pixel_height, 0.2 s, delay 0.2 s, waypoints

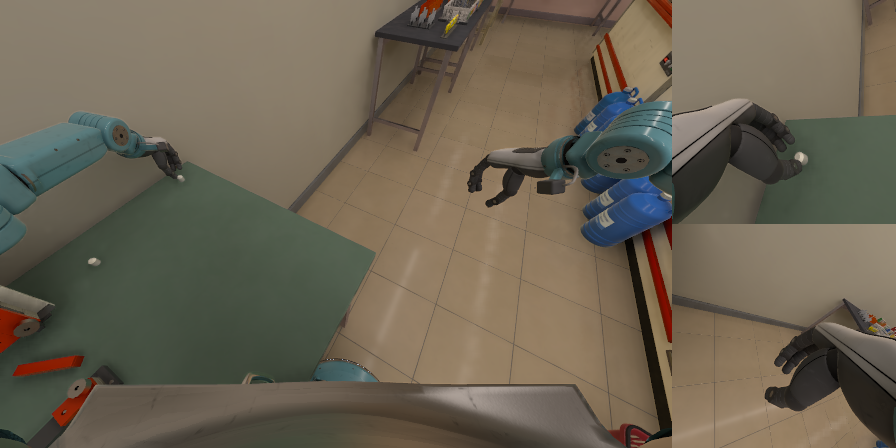R 320 361 332, 0 100 0, -30 1 95, 30, tips 15 24 124, 24 70 125, 7 69 126. L -486 460 517, 0 100 0, 26 0 -97, 23, tips 15 -28 124, 24 -66 126, 6 -66 126. Base. Head 0 55. Camera 500, 0 82 57, 100 0 0

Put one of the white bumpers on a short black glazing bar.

R482193139500500500501t499500500i500500500m500500500 L177174023500500500501t500500500i500500500m500500500 B500500500 E501500
